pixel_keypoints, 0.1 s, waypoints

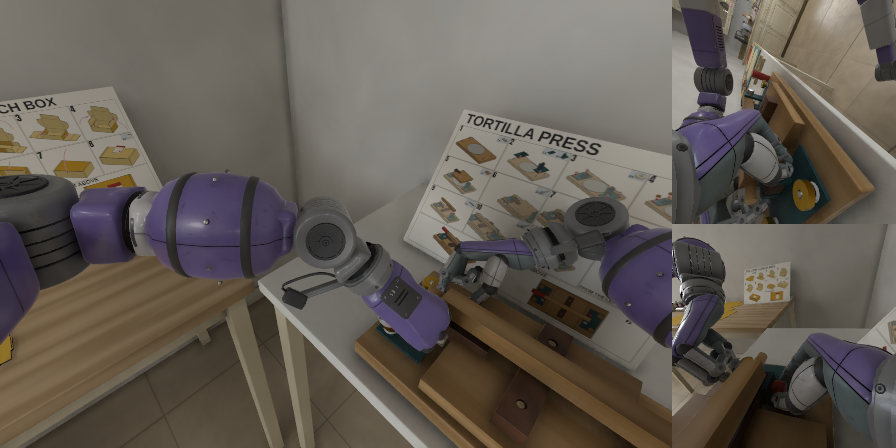R 185 122 487, -51 86 9, -69 -47 55, 8, tips 15 30 124, 15 61 126, 7 44 63, -10 42 56. L 120 160 436, 36 49 79, -69 -43 58, 0, tips 15 -38 123, 19 -50 125, 7 -44 68, -10 -41 61. Base. Camera 445, 0 -81 -59

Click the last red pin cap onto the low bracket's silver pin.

R656518499624622496605603502t500497500i500503500m500500501r500500501 L567632499575657502589673496t500496499i499499500m500500501r500499501 B500500500
